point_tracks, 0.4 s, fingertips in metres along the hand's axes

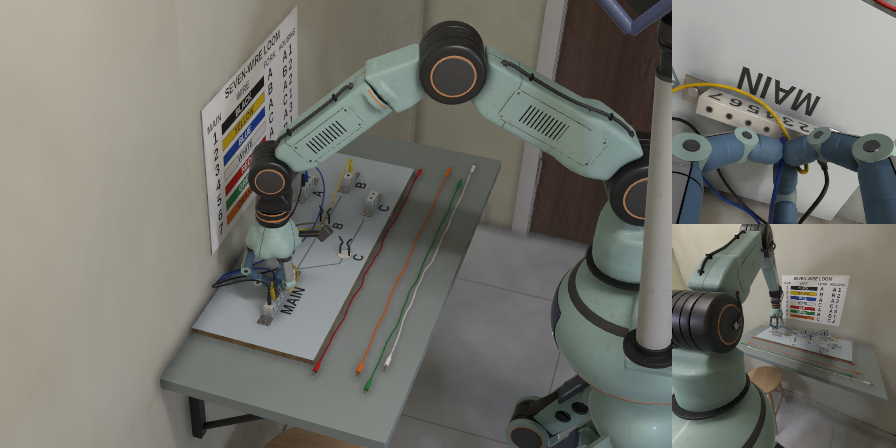R -109 109 1825, -1 80 61, -46 53 -71, 2, tips 0 -10 133, 7 4 132, -8 6 133. Base. Camera 1254, 2 -79 -61
0: (272.5, 230.9, 1.752)
1: (277.4, 280.1, 1.833)
2: (271.2, 287.2, 1.817)
3 thumb: (0.000, -0.010, 0.133)
4 index: (0.007, 0.004, 0.132)
5 middle: (-0.008, 0.006, 0.133)
base: (0.000, 0.000, 0.000)

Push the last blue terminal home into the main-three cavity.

0: (272.2, 236.1, 1.757)
1: (277.8, 284.1, 1.839)
2: (270.3, 292.8, 1.820)
3 thumb: (0.000, 0.006, 0.120)
4 index: (-0.012, -0.007, 0.113)
5 middle: (0.013, -0.008, 0.113)
